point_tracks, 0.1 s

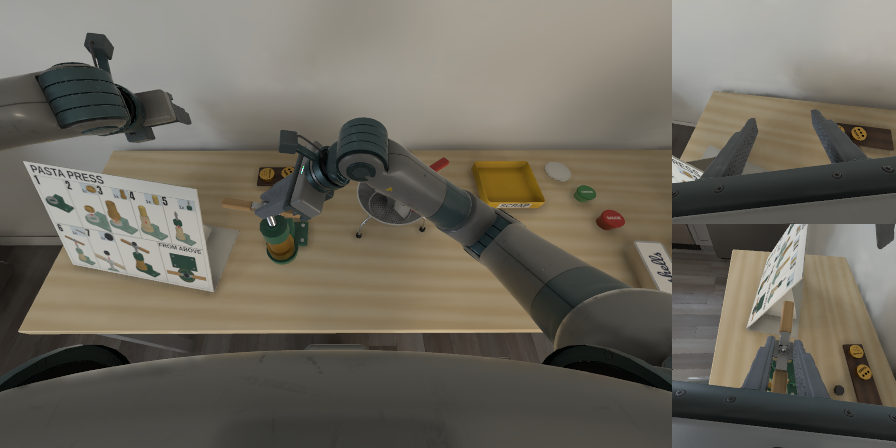R -143 -38 574, -70 25 67, 16 -86 49, 27. L -370 -218 605, -20 -23 95, 96 -25 14, 82. Base. Head 0 60. Camera 750, 0 -50 -87
0: (301.2, 184.3, 0.494)
1: (261.4, 214.3, 0.563)
2: (267.9, 195.2, 0.586)
10: (136.6, 114.2, 0.491)
11: (187.1, 116.9, 0.612)
12: (137.7, 126.5, 0.598)
base: (0.000, 0.000, 0.000)
head: (0.001, 1.047)

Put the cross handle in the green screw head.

0: (301.2, 184.5, 0.495)
1: (260.1, 218.5, 0.559)
2: (269.2, 191.8, 0.592)
10: (136.6, 114.2, 0.491)
11: (187.1, 116.9, 0.612)
12: (137.6, 126.5, 0.598)
head: (0.002, 1.046)
